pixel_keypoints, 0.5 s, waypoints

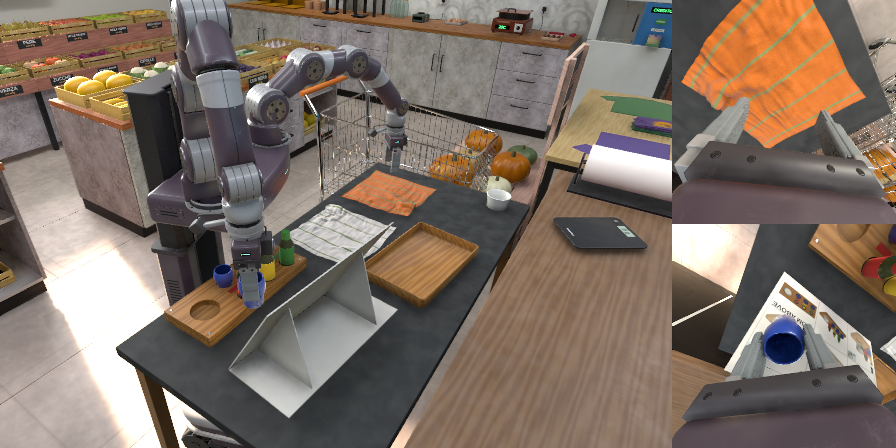R -165 119 881, -1 85 53, -12 -52 84, 53. L 211 -229 1704, -3 85 53, -12 -53 84, 94. Base. Camera 836, 2 -84 -54

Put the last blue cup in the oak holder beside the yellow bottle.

R409514498415606504415575494 L557364499551400499557419499 B503546453
